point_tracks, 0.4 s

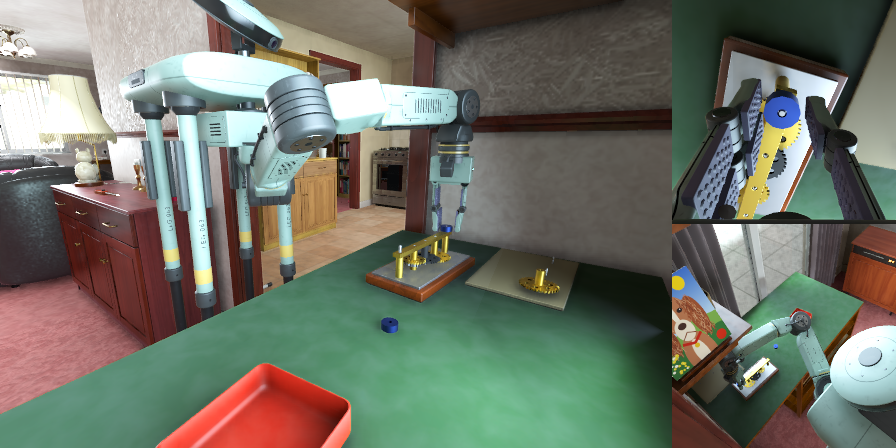R 253 -4 744, 1 97 25, 89 11 -44, 32. Base. Camera 1083, -1 -97 -25
0: (450.9, 168.0, 0.713)
1: (434.9, 220.1, 0.755)
2: (458.6, 222.6, 0.732)
base: (0.000, 0.000, 0.000)

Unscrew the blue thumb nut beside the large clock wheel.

0: (451.1, 168.1, 0.713)
1: (438.3, 220.6, 0.752)
2: (455.1, 222.4, 0.735)
